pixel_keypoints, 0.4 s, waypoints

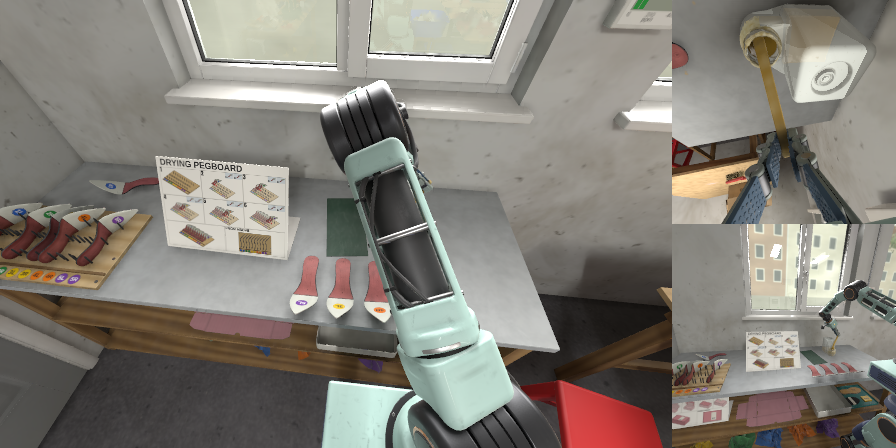R 268 -121 829, 68 45 58, -5 -76 65, 13. Base. Head 6 49. Camera 762, 0 -66 -75

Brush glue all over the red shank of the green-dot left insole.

R573413522590454532588446525 B500500500 E499500
